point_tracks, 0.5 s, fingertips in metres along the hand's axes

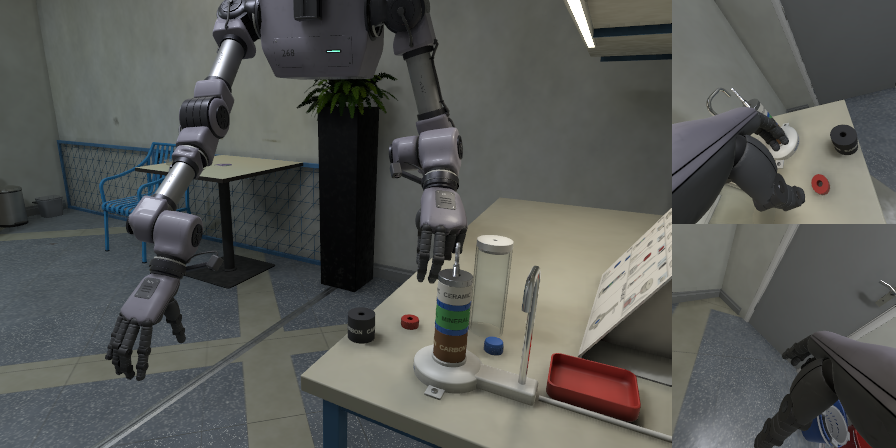R -315 231 783, 0 96 28, -33 26 -91, 96, tips 15 -12 123, 26 105 124, 5 106 125, -16 106 122, -40 102 103. L 154 74 769, -11 95 28, 6 -27 96, 62, tips 15 -9 124, 24 -85 125, 5 -85 125, -11 -40 66, -27 -38 60. Base. Camera 1226, 0 -96 -28
0: (150.9, 290.9, 0.750)
1: (179.8, 336.4, 0.836)
2: (134.4, 371.0, 0.730)
3 thumb: (0.015, -0.012, 0.123)
4 index: (0.026, 0.105, 0.124)
5 middle: (0.005, 0.106, 0.125)
6 ring: (-0.016, 0.106, 0.122)
7 little: (-0.040, 0.102, 0.103)
10: (434.7, 198.8, 0.736)
11: (419.6, 257.0, 0.809)
12: (426.0, 274.0, 0.730)
13 thumb: (0.015, -0.009, 0.124)
14 index: (0.024, -0.085, 0.125)
15 middle: (0.005, -0.085, 0.125)
16 ring: (-0.011, -0.040, 0.066)
17 little: (-0.027, -0.038, 0.060)
base: (0.000, 0.000, 0.000)

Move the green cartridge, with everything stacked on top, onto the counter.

0: (150.9, 290.9, 0.750)
1: (179.8, 336.5, 0.835)
2: (134.3, 370.9, 0.730)
10: (468.4, 142.7, 0.681)
11: (428.4, 210.4, 0.734)
12: (462.1, 222.8, 0.662)
13 thumb: (0.015, -0.008, 0.125)
15 middle: (0.005, -0.085, 0.126)
16 ring: (-0.011, -0.040, 0.065)
